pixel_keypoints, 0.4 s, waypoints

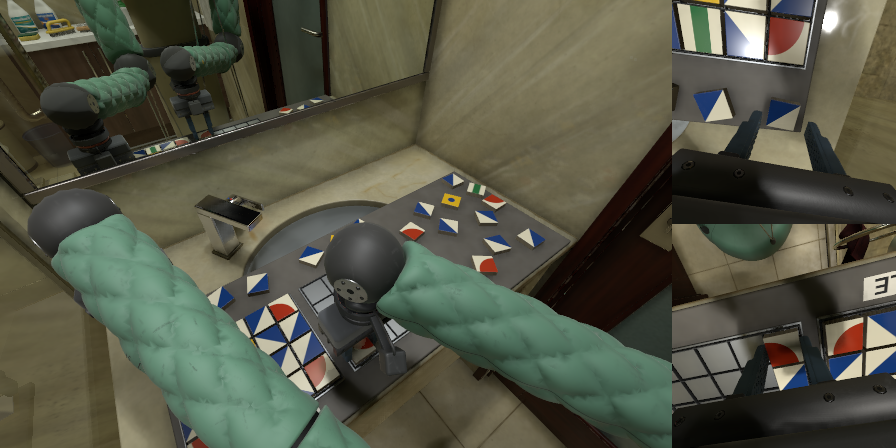R 36 190 482, 3 71 70, -83 41 -38, 39. L -295 151 505, 3 71 70, -89 34 -31, 54. Camera 510, -3 -71 -70

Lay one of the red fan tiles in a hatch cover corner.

R524619500540659506503698494 L285569500
